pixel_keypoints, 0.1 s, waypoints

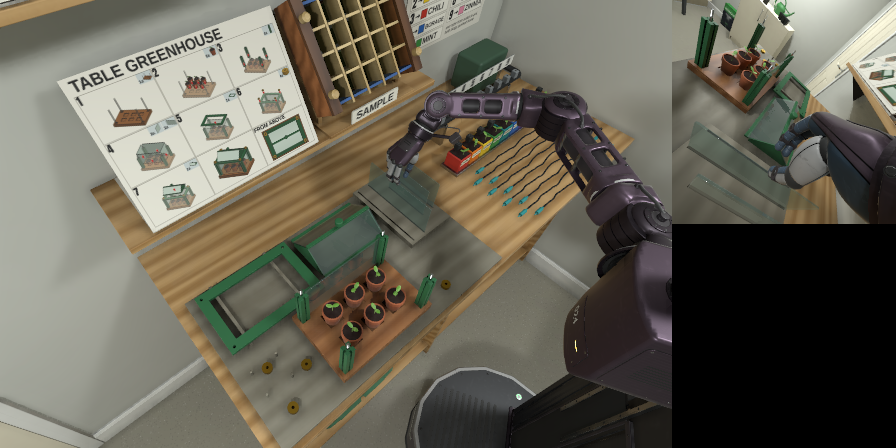R 170 -122 1053, -1 60 80, -79 48 -38, 20, tips 12 23 105, 20 56 105, 6 56 105, -9 34 55, -18 32 50. Base. Camera 926, 2 -60 -80

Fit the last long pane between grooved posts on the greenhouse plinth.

R571380516570425517558438514t500500500i500500500m500500500r500500499l500500500 B500499500
